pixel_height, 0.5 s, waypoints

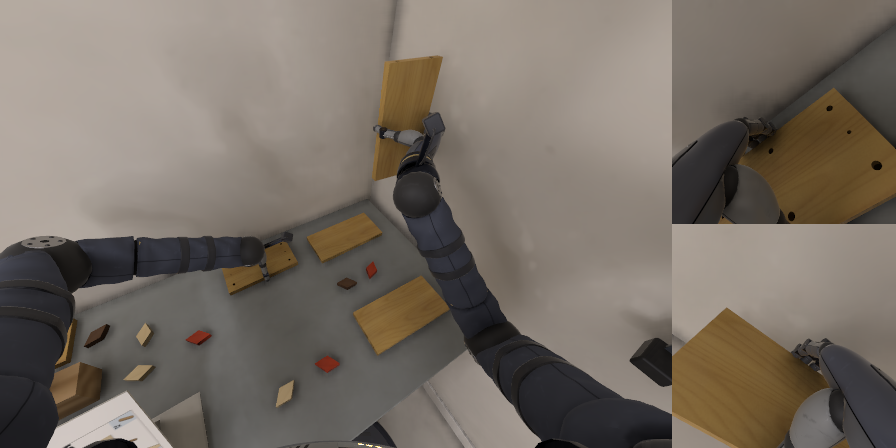R 142 234 516, -42 0 91, 91 0 42, 96, tips 14 -11 121, 21 119 116, 3 119 116, -13 118 115, -28 112 97. L -244 662 438, 1 100 -2, 49 -2 -87, 96, tips 15 14 121, 21 -116 118, 4 -115 120, -13 -116 115, -28 -107 101. Base. Head 0 47. Camera 674, 0 73 68, 100 0 0

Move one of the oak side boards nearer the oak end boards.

R400122440500500500500t502526504i500488504m500496501r501493503l500500500 L259260031499500500500t501469504i499520506m500511502r500501500l500500500 B500500500 E499500
